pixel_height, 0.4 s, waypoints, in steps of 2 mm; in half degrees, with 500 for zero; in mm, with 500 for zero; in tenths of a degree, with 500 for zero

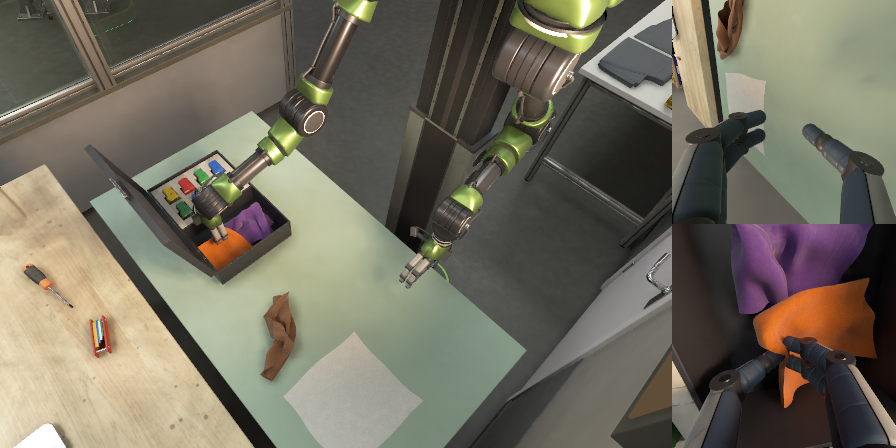R -336 1194 738, 8 99 -8, 67 -11 -73, 0, tips 0 -7 144, 12 7 146, -12 7 146. L 241 1107 556, -49 74 -45, 55 67 50, 40, tips 0 29 145, 12 -28 147, -12 -28 147. Base. Camera 2084, 2 83 55, 100 -3 0

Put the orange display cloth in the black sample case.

R216235444506500506501t500501499i500499499m500498500 L410278489500500500499t500500500i500500500m500500500 B500500500
